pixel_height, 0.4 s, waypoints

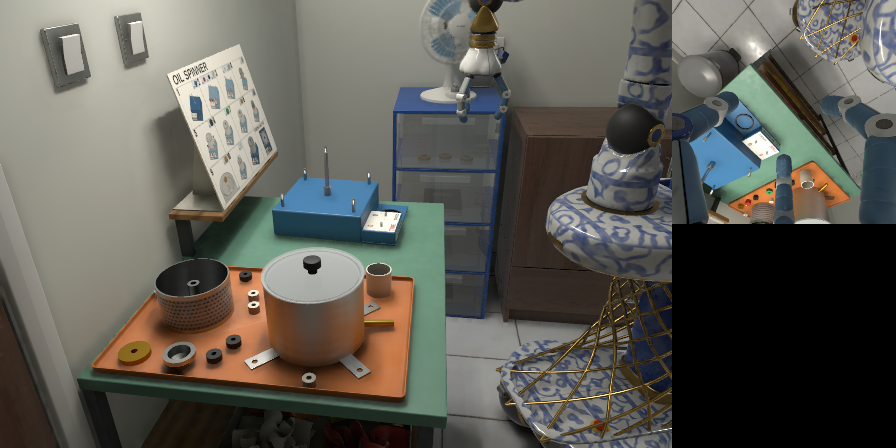R 320 326 1234, 0 100 0, 20 0 -98, 85, tips 0 -56 147, 41 24 147, -41 24 147. Base. Camera 594, -2 44 90, 100 4 0

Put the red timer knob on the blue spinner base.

R458124248500497501467t500516500i483491500m517491500
